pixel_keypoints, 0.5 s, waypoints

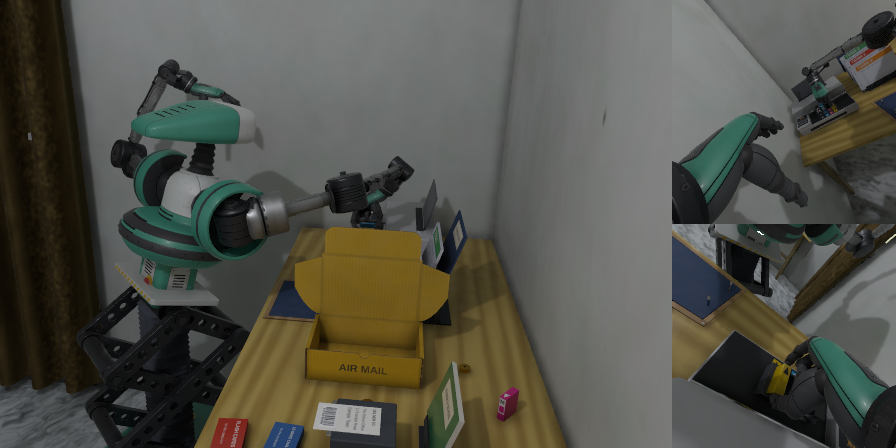R 93 21 1907, 2 94 33, -99 -2 13, 26, tips 14 18 124, 15 73 124, 6 45 63, -10 43 56, -22 41 51. L -362 -326 1946, 28 90 33, -96 28 5, 96, tips 15 12 123, 21 -106 124, 4 -106 125, -13 -107 122, -28 -104 102. Base. Camera 1534, 3 -94 -33

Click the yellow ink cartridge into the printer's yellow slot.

R529453501537509500520508500t500499500i500501500m500500501r500500500l501499501 L374290501370353501404338501 B500500500
